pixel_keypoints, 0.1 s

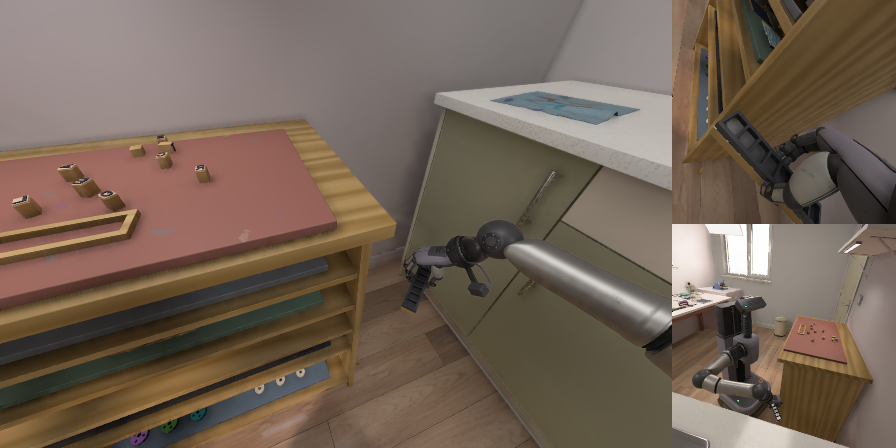R 202 135 564, 0 76 64, -84 -35 42, 28, tips 12 19 105, 20 59 106, 5 59 105, -8 36 47. Base. Head 0 40. Camera 1069, 0 -76 -64

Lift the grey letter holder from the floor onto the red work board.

R600514463592576473579566463t501509498i499495499m500495498r500499501 E500500
